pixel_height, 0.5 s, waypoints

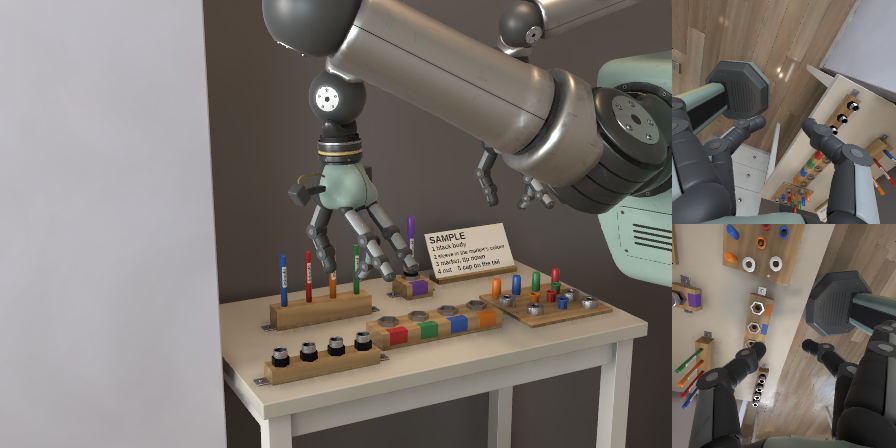R 296 394 1566, 3 100 -3, 70 -5 -71, 42, tips 0 -31 145, 23 100 132, 0 29 147, -23 100 132. L 6 394 1202, 3 100 -4, -70 5 71, 41, tips 0 30 145, 23 -102 129, 0 -29 146, -23 -102 129. Base. Camera 647, 0 27 96, 100 2 0

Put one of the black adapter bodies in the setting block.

R507198254500500500501t500500499i500504496m500500500r500504496 L345265254500500500501t500500500i500499499m500499500r500499499 B519505461
